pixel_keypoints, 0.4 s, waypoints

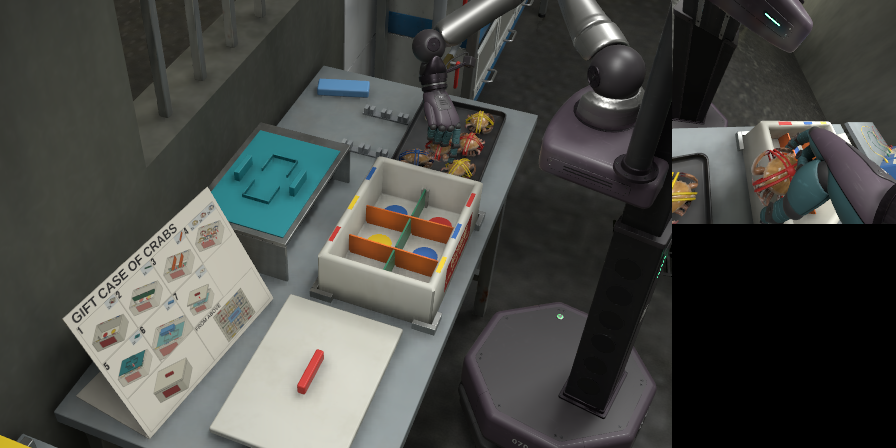R 250 -183 2020, -9 75 66, 38 64 -67, 58, tips 15 -3 125, 15 94 126, 6 45 63, -10 43 56, -22 42 51. Base. Camera 1429, 0 -73 -69

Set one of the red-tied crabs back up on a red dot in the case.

R616375468601426467612451471t500510501i501491501m500500500r500500500l500500500
